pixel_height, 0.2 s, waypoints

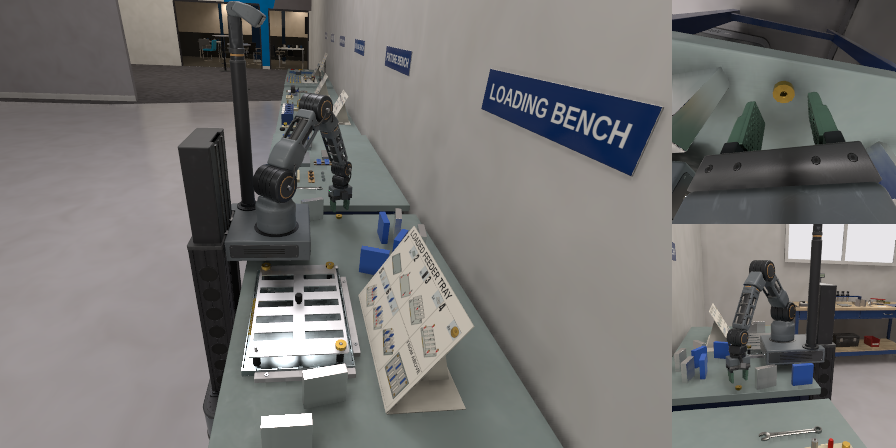R 48 722 1507, 0 100 0, 90 0 43, 54. Base. Camera 779, 2 47 88, 100 -4 0

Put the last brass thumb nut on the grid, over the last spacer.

R338210040500502500500 B500500500
